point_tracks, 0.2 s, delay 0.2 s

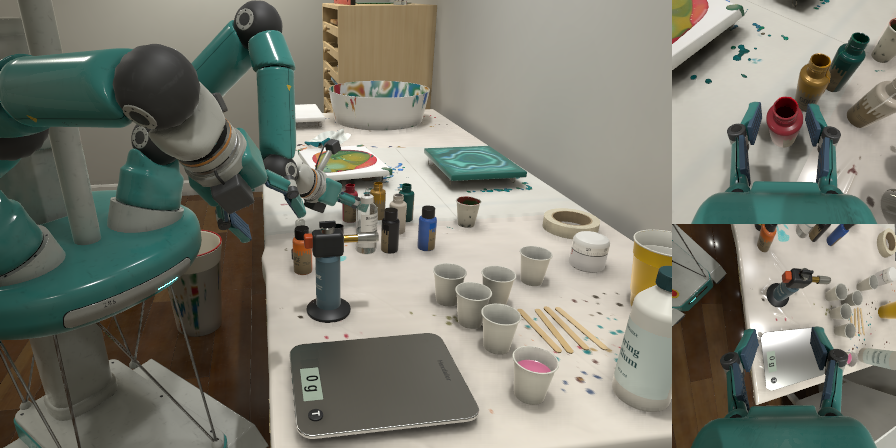R -82 -7 646, 32 48 81, 91 -41 -11, 64. L 38 -50 1172, 64 21 74, 68 30 -67, 54. Camera 473, -1 -91 -41
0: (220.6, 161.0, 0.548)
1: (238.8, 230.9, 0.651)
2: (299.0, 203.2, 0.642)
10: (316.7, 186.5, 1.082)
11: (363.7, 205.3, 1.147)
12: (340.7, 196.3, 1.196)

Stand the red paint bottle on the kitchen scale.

0: (204.9, 234.1, 0.512)
1: (255.0, 267.4, 0.628)
2: (311.2, 257.4, 0.583)
10: (316.9, 178.1, 1.074)
11: (360.7, 196.1, 1.146)
12: (344.4, 190.0, 1.181)
